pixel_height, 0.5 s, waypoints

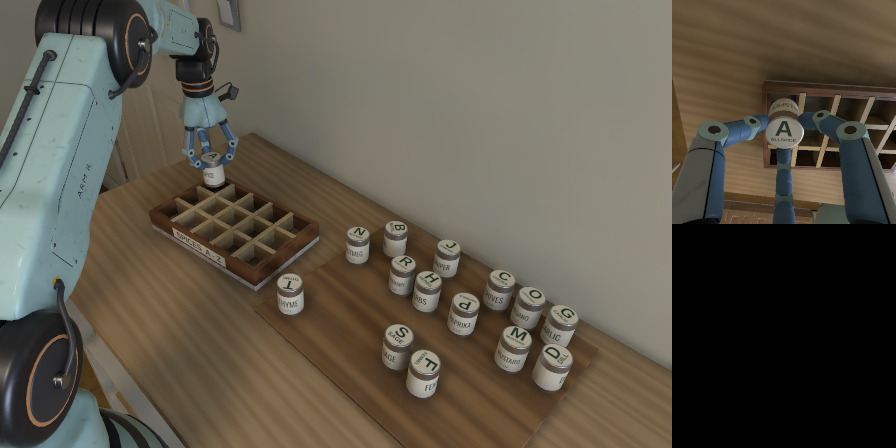R -259 560 931, 1 100 0, 44 0 -90, 38, tips 0 -28 146, 24 13 146, -22 12 146. Base. Camera 678, 1 62 79, 100 -1 0

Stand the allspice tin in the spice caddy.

R211167094500500500485t500518492i481486490m519488490
